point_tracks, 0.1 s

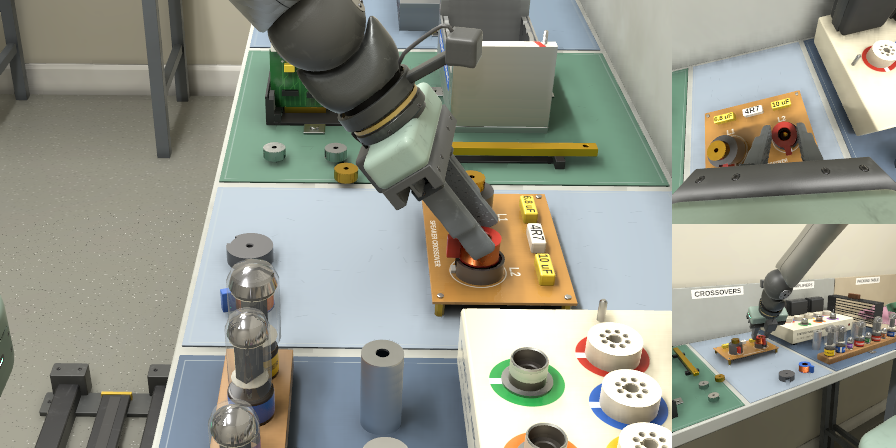R 121 4 888, 61 73 31, -19 52 -83, 34. Camera 531, 0 -85 -53
0: (393.7, 120.3, 0.850)
1: (480.5, 211.5, 0.911)
2: (475.7, 245.1, 0.866)

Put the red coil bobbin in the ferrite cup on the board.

0: (392.8, 128.1, 0.853)
1: (478.7, 221.0, 0.911)
2: (474.5, 250.0, 0.872)
